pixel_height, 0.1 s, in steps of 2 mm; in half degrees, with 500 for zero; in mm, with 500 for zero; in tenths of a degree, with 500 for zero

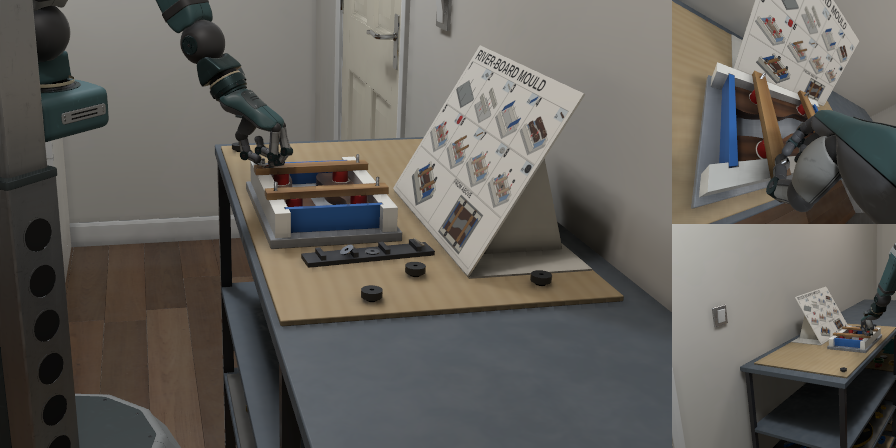R -118 461 1580, 0 100 0, 86 0 -51, 7, tips 17 31 106, 18 62 108, 6 44 68. Base. Camera 1405, 1 34 94, 100 -2 0

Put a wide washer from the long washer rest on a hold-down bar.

R263167472500500500503t500496501i499503500m500500500 B500500500
